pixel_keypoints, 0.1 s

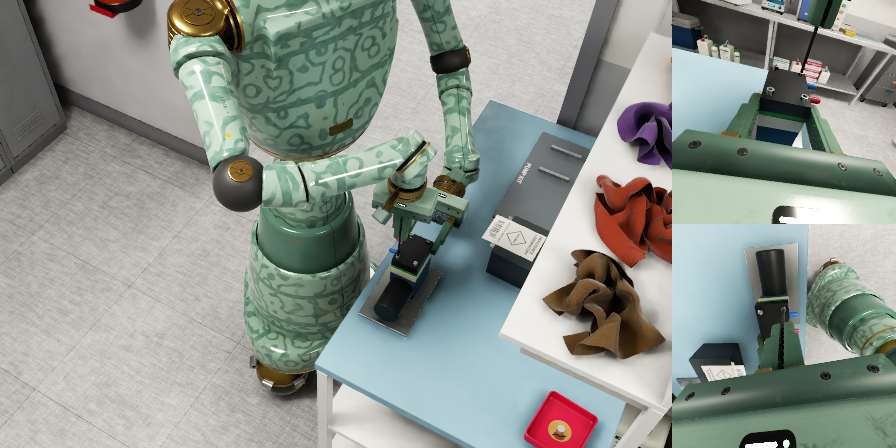R 125 16 1419, 0 63 77, -94 -28 22, 3. L 172 37 1519, -47 78 -40, -88 -38 30, 56. Base. Camera 1296, 1 -63 -77

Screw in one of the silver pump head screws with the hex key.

R570449500568516499562508501 L607458500568517499597535501 B500500500
